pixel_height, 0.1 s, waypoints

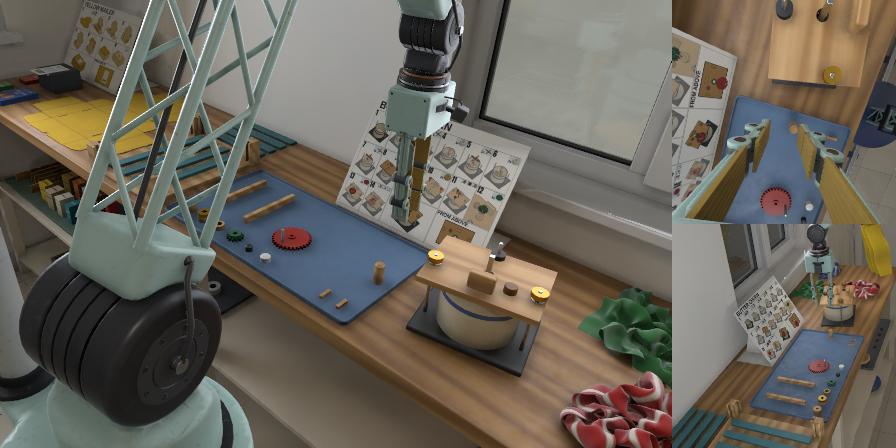R 176 519 925, 1 100 -1, -54 0 -84, 44. Base. Camera 716, 3 53 85, 100 -7 0

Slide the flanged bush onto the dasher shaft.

R379199188501498502500 B500500500
